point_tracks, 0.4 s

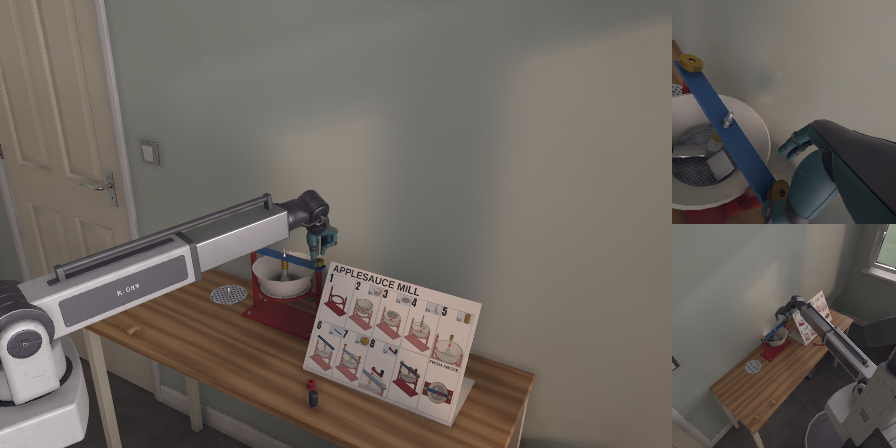R -54 94 1622, -1 91 41, 20 -40 90, 60, tips 12 8 123, 24 83 123, 6 83 123, -9 31 78, -18 32 70. Base. Camera 995, 1 -91 -41
0: (315.9, 217.3, 1.573)
1: (312.9, 262.0, 1.586)
2: (319.2, 249.4, 1.658)
3: (0.012, 0.008, 0.123)
4: (0.024, 0.083, 0.123)
5: (0.006, 0.083, 0.123)
6: (-0.009, 0.031, 0.078)
7: (-0.018, 0.032, 0.070)
base: (0.000, 0.000, 0.000)

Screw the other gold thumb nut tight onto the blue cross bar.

0: (316.4, 220.5, 1.554)
1: (313.5, 265.4, 1.569)
2: (319.6, 253.1, 1.637)
3: (0.016, 0.012, 0.122)
6: (-0.008, 0.031, 0.078)
